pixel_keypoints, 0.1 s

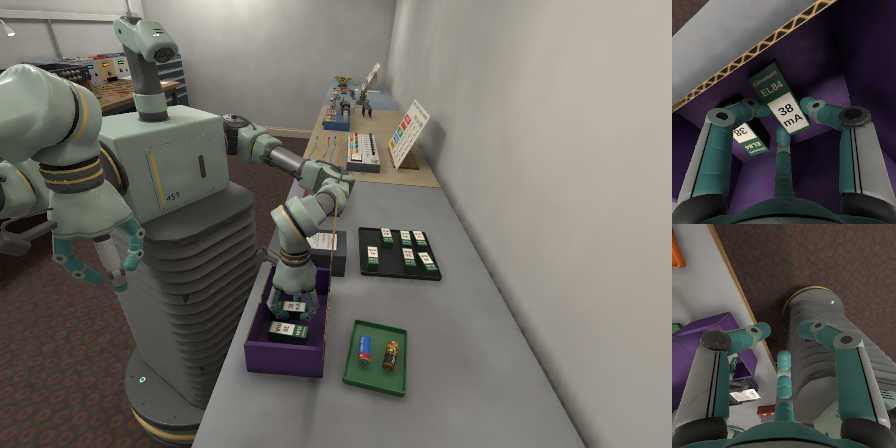R -333 75 476, -7 84 53, -67 -43 60, 36, tips 0 -26 146, 22 13 147, -22 13 146. L -92 194 712, -7 84 53, 4 -53 85, 35, tips 0 29 147, 20 -13 145, -21 -13 146. Base. Camera 576, 7 -85 -53

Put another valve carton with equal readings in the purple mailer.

R252468500284588497275557503t500500500i500500500m500500500 L459566500460611504457643496t500503500i503499500m497499500 B500500500
